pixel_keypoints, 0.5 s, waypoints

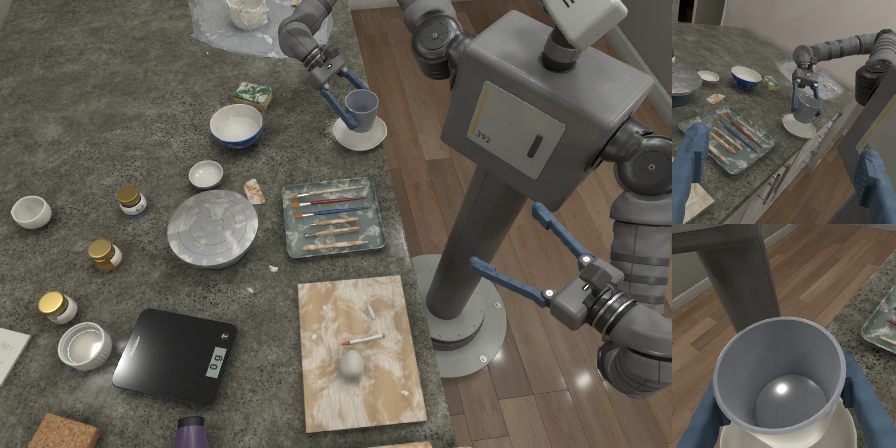R 69 -288 1219, 68 71 18, -60 68 -42, 83. L 276 24 755, -56 -54 63, 77 -62 15, 124. Camera 974, 0 -54 -84

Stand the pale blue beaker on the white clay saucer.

R495289527536324526515356529 L735590500
